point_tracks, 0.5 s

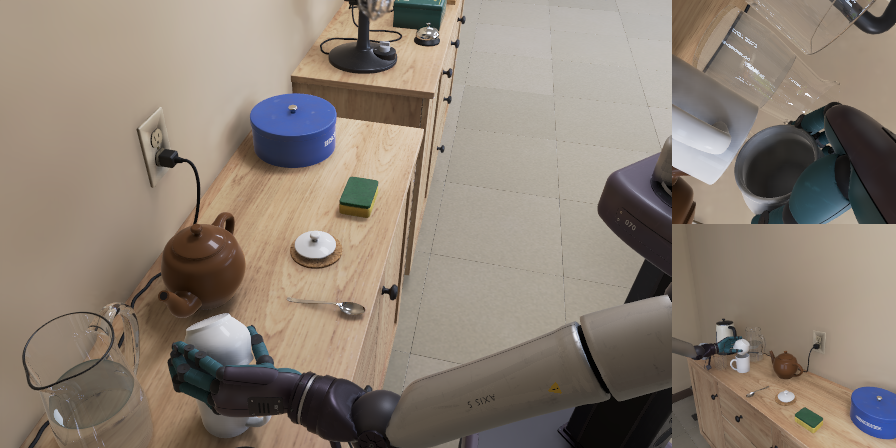R -153 160 745, -51 -53 68, -86 30 -42, 82, tips 15 -1 125, 21 98 127, 5 94 126, -12 93 122, -27 93 108. Camera 750, 0 -77 -64
0: (255.1, 418.5, 0.663)
1: (252.7, 333.0, 0.766)
2: (177.3, 363.8, 0.724)
3: (0.015, -0.001, 0.125)
4: (0.021, 0.098, 0.127)
5: (0.005, 0.094, 0.126)
6: (-0.012, 0.093, 0.122)
7: (-0.027, 0.093, 0.108)

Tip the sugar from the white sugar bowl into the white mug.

0: (244.8, 405.6, 0.654)
1: (246.8, 332.0, 0.765)
2: (180.9, 354.4, 0.732)
3: (0.016, 0.029, 0.124)
4: (0.021, 0.089, 0.128)
5: (0.004, 0.084, 0.125)
7: (-0.028, 0.095, 0.107)
